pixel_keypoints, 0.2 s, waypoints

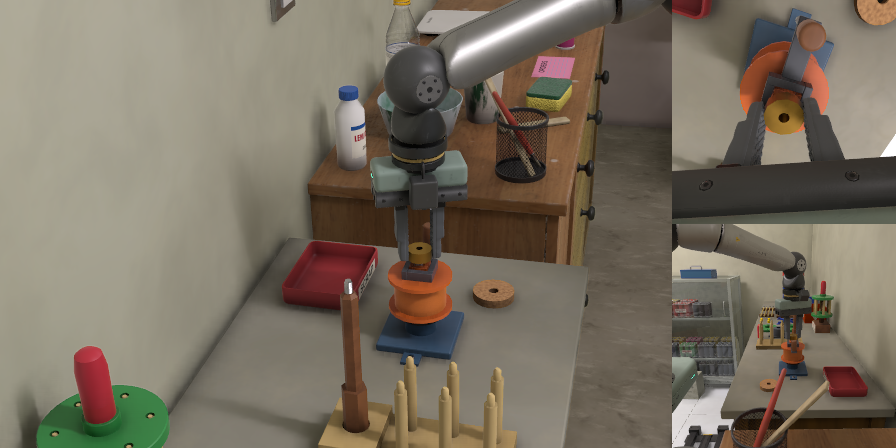R 105 30 1257, 5 88 47, 99 -9 6, 30. Camera 1518, -5 -88 -47

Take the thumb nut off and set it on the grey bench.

R581405500575538498588530503
